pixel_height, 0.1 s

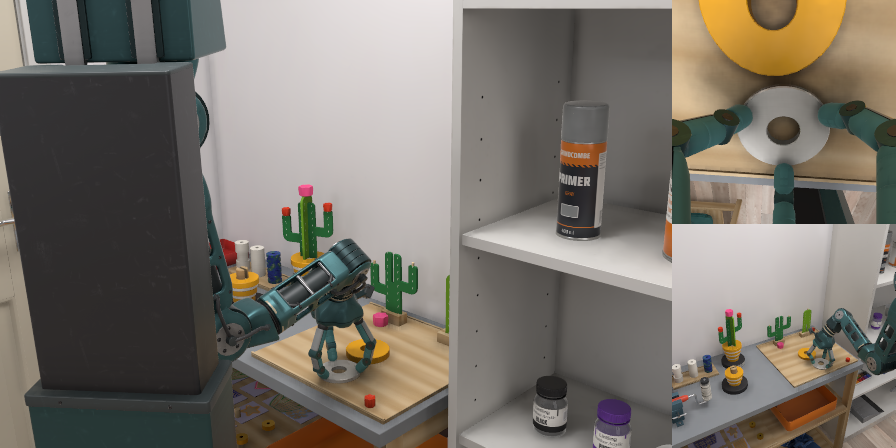R -17 695 1330, 0 100 0, 31 0 -95, 62, tips 0 -38 152, 35 20 152, -35 20 152. Base. Camera 724, -1 30 95, 100 3 0

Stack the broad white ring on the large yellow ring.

R338363028500500500485t500510498i487492497m514492497 B500500500
